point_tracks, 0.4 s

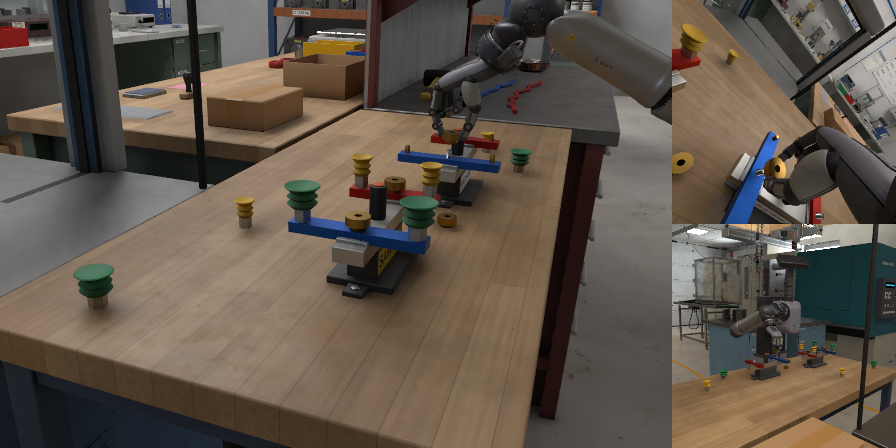R 174 -139 920, -2 93 38, -85 -22 49, 12, tips 12 22 104, 13 56 105, 5 38 53, -9 36 47. Base. Camera 1204, 2 -93 -37
0: (458.9, 47.9, 0.875)
1: (461.1, 132.1, 0.913)
2: (441.3, 129.1, 0.928)
3: (0.012, 0.022, 0.104)
4: (0.013, 0.056, 0.105)
5: (0.005, 0.038, 0.053)
6: (-0.009, 0.036, 0.047)
base: (0.000, 0.000, 0.000)

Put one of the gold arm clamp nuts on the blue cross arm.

0: (457.0, 53.2, 0.878)
1: (455.5, 136.6, 0.917)
2: (443.1, 134.7, 0.927)
3: (0.014, 0.037, 0.100)
4: (0.015, 0.042, 0.100)
